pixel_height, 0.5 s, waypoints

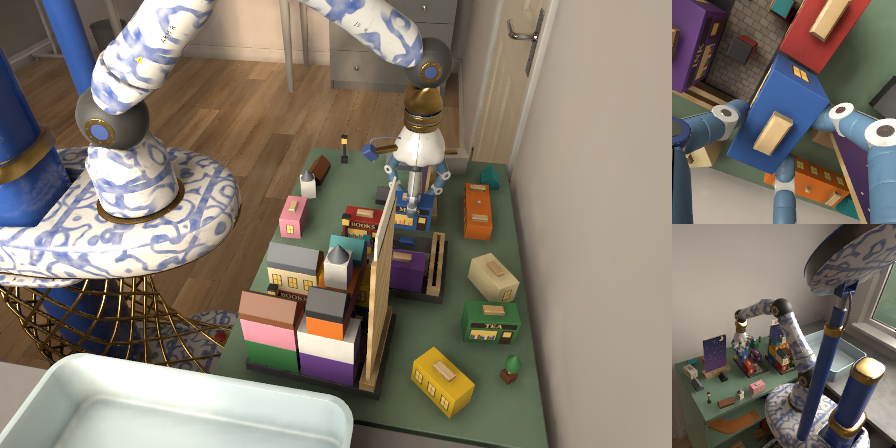R 136 528 695, 1 100 -1, 22 1 97, 48, tips 0 -38 147, 25 15 145, -25 15 146. Base. Camera 649, -1 65 76, 100 1 0

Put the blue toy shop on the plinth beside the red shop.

R411215078499500499485t500511497i499493498m501493499
